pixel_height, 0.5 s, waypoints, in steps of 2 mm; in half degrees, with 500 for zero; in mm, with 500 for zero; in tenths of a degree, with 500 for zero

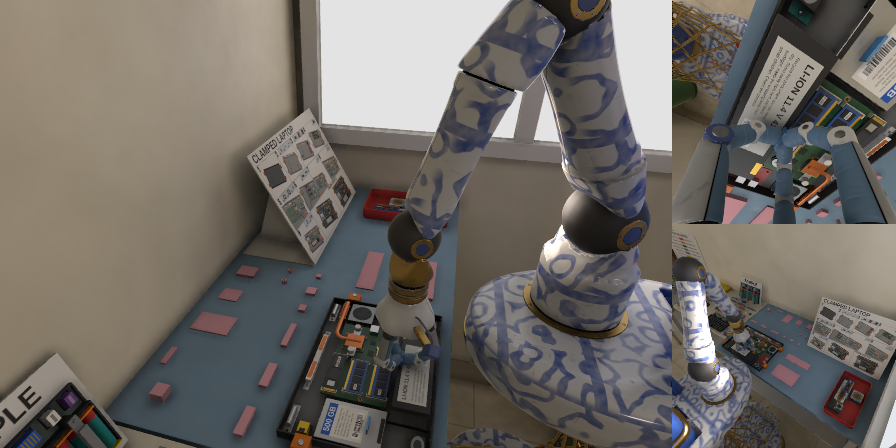R 106 562 513, -1 100 1, -97 -1 25, 0, tips 0 -11 132, 5 4 132, -6 4 132. Base. Camera 1401, 0 50 87, 100 0 0

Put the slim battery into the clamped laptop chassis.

R397367412500500500516t500519485i478486474m523486474 B500500500
